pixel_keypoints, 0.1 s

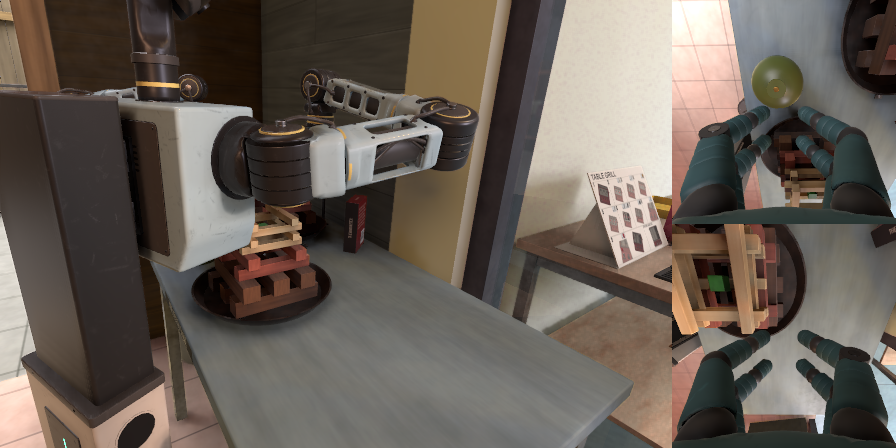R -42 -81 849, -5 94 33, 82 -15 55, 28, tips 19 -22 131, 19 22 131, -19 22 131, -19 -22 131. L -378 -139 1020, -4 95 32, 85 -13 52, 28, tips 18 22 131, 19 -22 131, -19 -23 131, -19 22 131. Base. Camera 1321, 5 -95 -32

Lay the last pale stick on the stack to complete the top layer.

R513365477503448480518445476t500500500i500500500m500500500r500500500 L360357500370422498356424502t500501500i500500500m500500500r500501500 B500500500
